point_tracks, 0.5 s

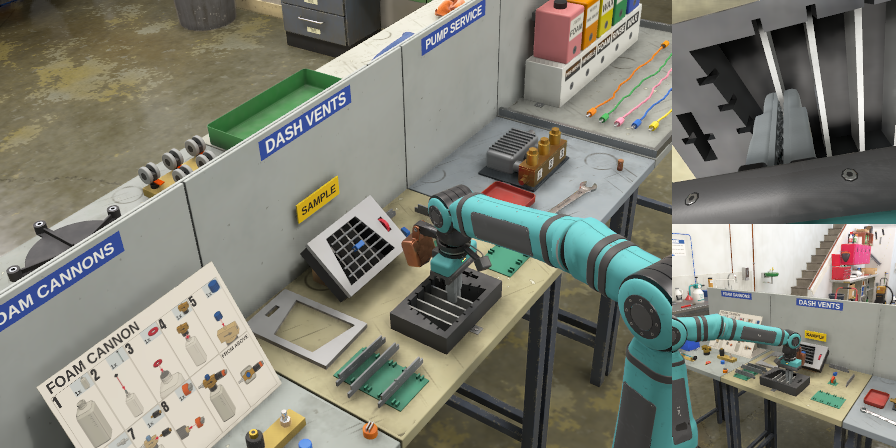R 254 153 1840, 8 82 57, -63 49 -61, 2. Camera 1234, -8 -81 -58
0: (452.8, 249.5, 1.772)
1: (455.8, 291.2, 1.847)
2: (450.1, 296.8, 1.833)

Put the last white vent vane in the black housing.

0: (452.6, 249.3, 1.773)
1: (457.5, 289.2, 1.852)
2: (448.0, 298.5, 1.830)
